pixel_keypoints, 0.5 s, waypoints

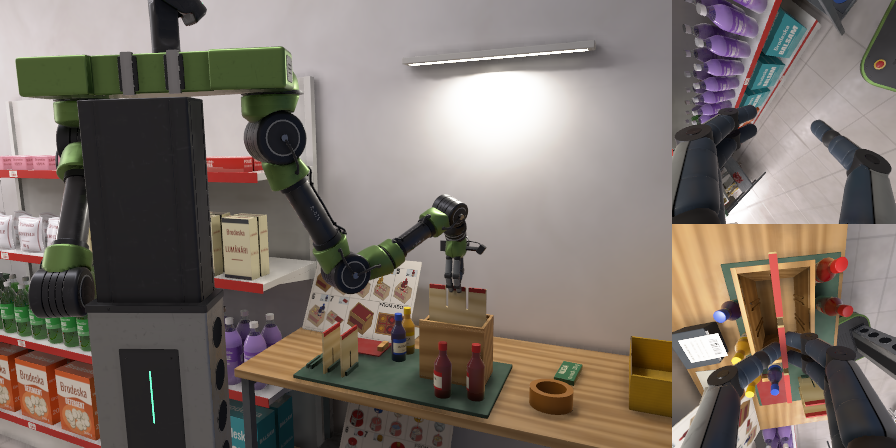R 344 180 1586, 1 100 9, -47 8 -88, 1, tips 0 -10 144, 12 8 146, -12 8 146. L -577 283 1565, -1 74 67, 6 67 -74, 59, tips 0 39 145, 12 -38 146, -12 -38 146. Base. Camera 1487, -3 -99 -16

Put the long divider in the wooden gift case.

R618566505618626505617627510t500513494i500488494m500490495 L286606500294666498300628502t500500500i500500500m500500500 B500500500
